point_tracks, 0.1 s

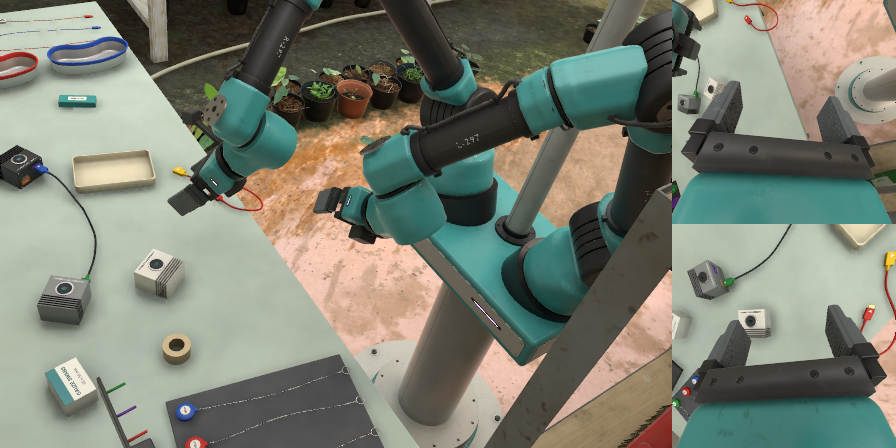R -258 -65 1152, -76 39 51, 21 -60 77, 94. L 19 -17 1091, -47 1 88, 82 37 43, 94. Camera 956, 15 -70 -70
0: (236.4, 156.9, 1.091)
1: (177.7, 205.3, 1.108)
2: (202.2, 169.8, 1.196)
10: (384.5, 211.2, 0.985)
11: (373.3, 225.5, 1.115)
12: (318.3, 200.1, 1.066)

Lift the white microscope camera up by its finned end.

0: (231.0, 193.7, 1.061)
1: (167.7, 235.1, 1.087)
2: (198.3, 195.1, 1.169)
10: (380.9, 206.0, 0.999)
11: (371.2, 229.8, 1.126)
12: (319.4, 195.1, 1.087)
